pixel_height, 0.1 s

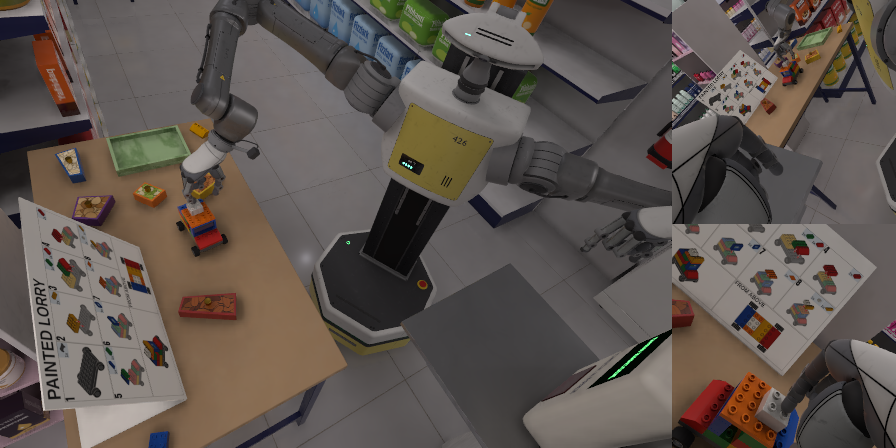R -226 738 642, -2 100 -1, -80 -2 -60, 28, tips 14 20 134, 16 81 134, 7 47 80, -11 43 71. L 624 489 397, 0 100 0, 100 0 -9, 55, tips 11 -2 134, 16 -100 136, 7 -47 80, -11 -44 71. Base. Camera 867, 13 77 62, 99 -16 0

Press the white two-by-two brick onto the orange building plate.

R204197118502500498501t500500500i500500501m500500499r500500500 L610250378500500500499t500499500m500500500r500500499 B500500500
